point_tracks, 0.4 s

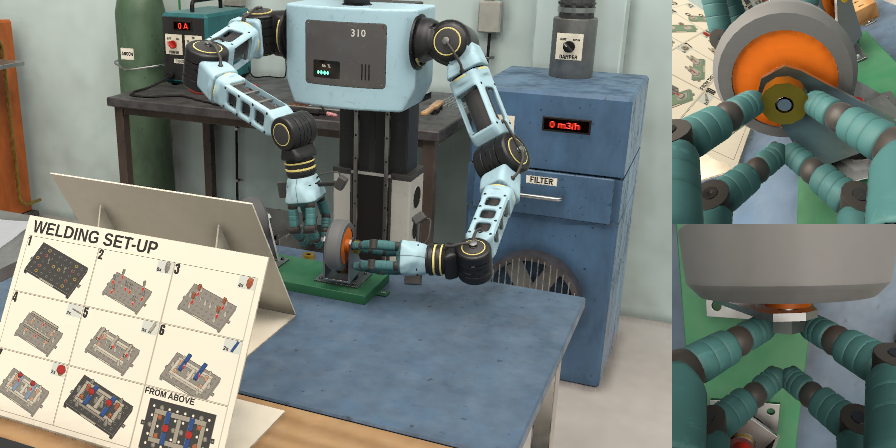R -45 32 1715, 16 95 26, -33 30 -89, 13, tips 19 -12 130, 19 17 131, -19 4 130, -19 -6 130. L 46 64 1679, -96 -3 28, 28 19 94, 21, tips 19 19 131, 19 -19 131, -19 -4 130, -19 6 130. Base. Camera 1495, 1 -95 -33
0: (302.1, 180.5, 1.683)
1: (315.2, 236.5, 1.730)
2: (309.3, 241.9, 1.700)
3: (0.019, -0.012, 0.130)
4: (0.019, 0.017, 0.131)
5: (-0.019, 0.004, 0.130)
6: (-0.019, -0.006, 0.130)
10: (420.2, 258.3, 1.645)
11: (361.5, 257.6, 1.699)
12: (356.2, 254.3, 1.660)
13: (0.019, 0.019, 0.131)
14: (0.019, -0.019, 0.131)
15: (-0.019, -0.004, 0.130)
16: (-0.019, 0.006, 0.130)
base: (0.000, 0.000, 0.000)

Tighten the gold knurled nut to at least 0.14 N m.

0: (302.1, 180.3, 1.683)
1: (314.1, 237.4, 1.724)
2: (310.5, 240.6, 1.706)
3: (0.019, -0.002, 0.125)
4: (0.019, 0.000, 0.124)
5: (-0.019, -0.010, 0.122)
6: (-0.019, 0.009, 0.123)
10: (420.0, 258.3, 1.644)
11: (360.1, 257.5, 1.689)
12: (357.0, 254.0, 1.665)
13: (0.019, 0.001, 0.124)
14: (0.019, 0.008, 0.118)
15: (-0.019, 0.019, 0.115)
16: (-0.019, -0.018, 0.116)
